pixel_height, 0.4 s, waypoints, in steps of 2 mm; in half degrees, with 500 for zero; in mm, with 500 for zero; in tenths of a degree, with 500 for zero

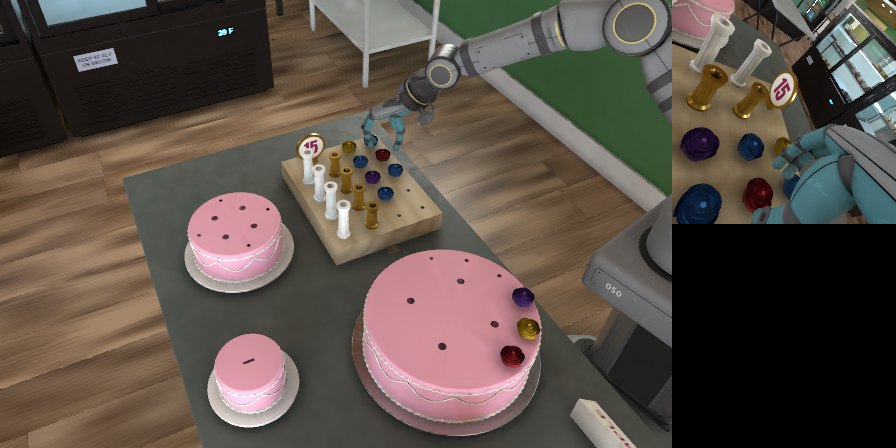R 87 725 965, 0 100 0, -93 1 38, 39, tips 12 13 105, 21 65 105, 6 65 106. Base. Camera 1571, -1 70 71, 100 2 0

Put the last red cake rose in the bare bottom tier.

R382146418501501501499t501502500i499499500m500498500
